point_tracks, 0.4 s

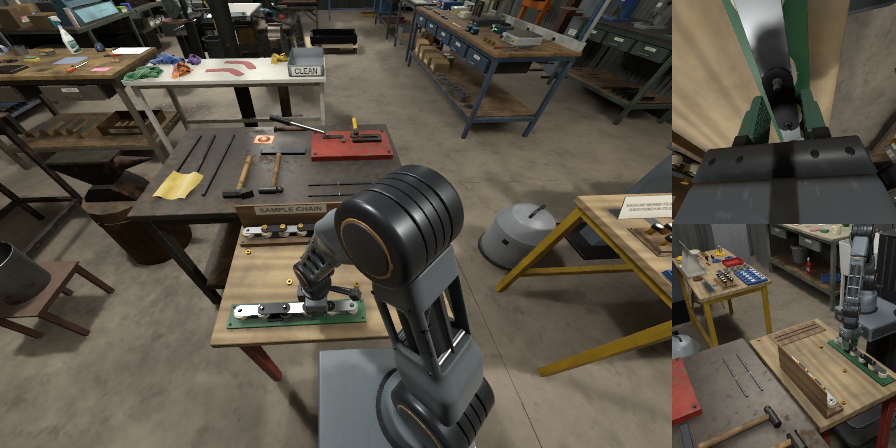R -50 228 690, 0 67 74, 5 74 -67, 39. Base. Camera 724, 0 -66 -75
0: (314.7, 283.4, 0.601)
1: (317.3, 294.1, 0.710)
2: (317.3, 314.5, 0.671)
base: (0.000, 0.000, 0.000)

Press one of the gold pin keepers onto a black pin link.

0: (321.1, 271.7, 0.590)
1: (322.2, 285.6, 0.696)
2: (323.8, 303.3, 0.662)
